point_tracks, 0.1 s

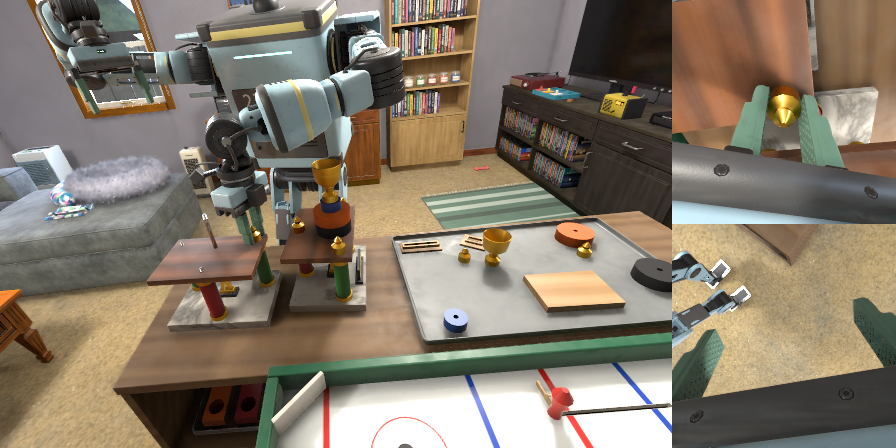R -506 -288 761, 28 90 34, -66 44 -61, 110. L -172 22 669, 10 85 51, 41 -51 76, 26. Base. Camera 1301, -10 -85 -52
0: (95.5, 47.4, 0.721)
1: (150.1, 96.8, 0.801)
2: (91.8, 108.0, 0.722)
10: (238.2, 180.7, 0.607)
11: (259.3, 227.8, 0.686)
12: (246.0, 239.5, 0.651)
base: (0.000, 0.000, 0.000)

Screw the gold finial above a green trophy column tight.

0: (95.6, 47.5, 0.721)
1: (150.2, 96.8, 0.802)
2: (91.9, 108.1, 0.722)
10: (238.3, 180.6, 0.607)
11: (261.4, 228.7, 0.682)
12: (243.9, 238.4, 0.656)
